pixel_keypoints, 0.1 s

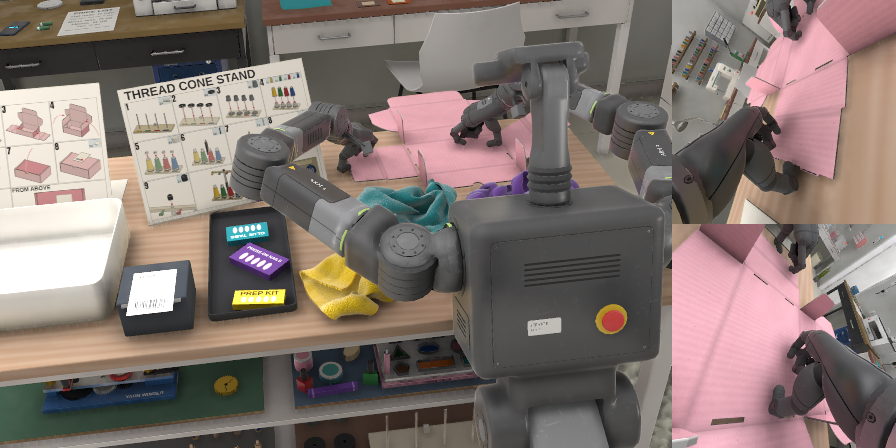R 343 -189 1789, 8 72 69, -98 -8 19, 30, tips 17 16 107, 16 78 108, 6 44 74, -10 40 66, -21 39 59. L 48 -144 1746, -7 64 76, -67 54 -51, 30, tips 15 -16 107, 16 -78 108, 6 -44 74, -10 -40 66, -22 -39 60. Base. Camera 856, -5 -83 -56

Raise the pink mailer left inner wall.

R641328503650389502627387503t500500500i500503503m500500500r500500500l500500500 L525348498514411499526398497t501500500i500500501m500500500r500499500l500500500 B500500500
